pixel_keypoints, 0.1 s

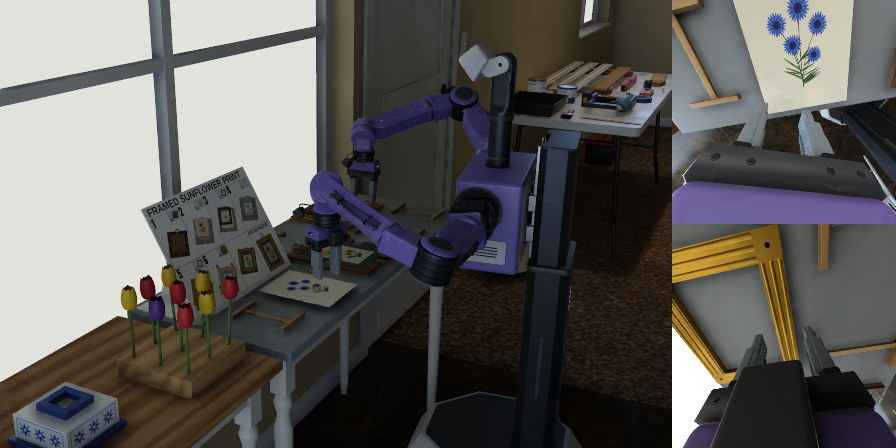R 88 -87 2660, 0 94 33, 88 16 -44, 55. L -23 114 2034, 0 94 33, 76 -21 61, 45. Base. Camera 881, 0 -94 -34

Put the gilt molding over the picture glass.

R527407501517459500536463501 L490499500 B500500500
